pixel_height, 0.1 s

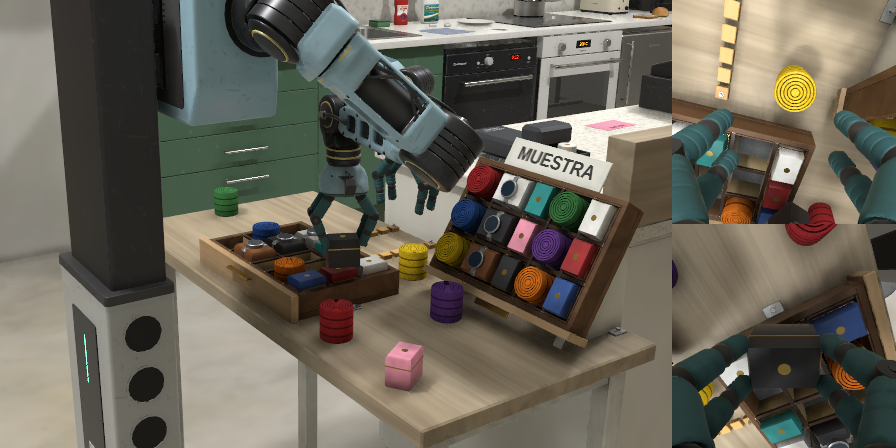R 17 529 1512, 0 100 -1, -99 0 -14, 50, tips 19 -33 131, 19 34 131, -19 33 131, -19 -33 131. L 137 507 1660, -2 100 0, 75 1 -66, 75, tips 18 45 131, 19 -46 131, -19 -46 131, -19 45 131. Base. Camera 662, 0 32 95, 100 -1 0

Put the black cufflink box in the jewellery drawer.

R305227133500474501485t500511498i500481496m500482496r500518496 L414202150501498498499t500500500i500500500m500500500r500501500 B500500500
